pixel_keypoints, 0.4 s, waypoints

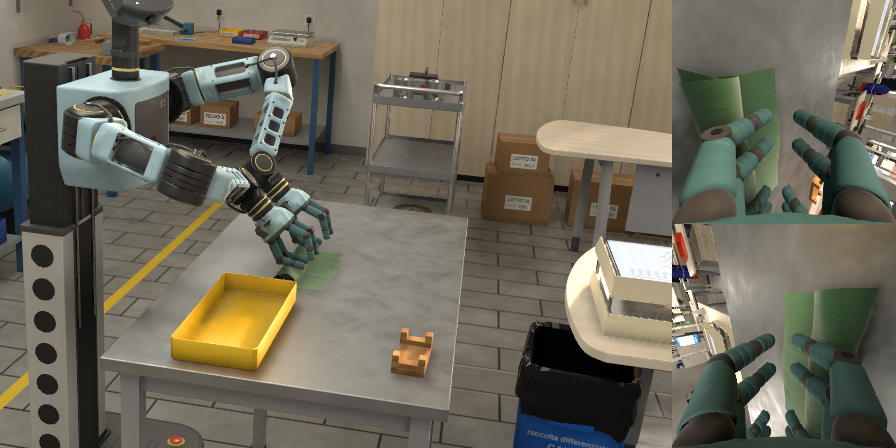R -67 75 1915, 68 73 9, -70 62 34, 15, tips 19 -17 131, 19 15 130, -19 14 130, -19 -17 131. L -34 30 2026, 68 73 8, 71 -62 -35, 21, tips 19 17 131, 19 -20 132, -19 -20 132, -19 17 131. Base. Camera 728, 7 -95 -31

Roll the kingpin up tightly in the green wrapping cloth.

R454497497497547496483564498t500500500i500504501m500505501r500500500 L449467501490516502480528501t500500500i500503499m500502499r500500500 B500500500
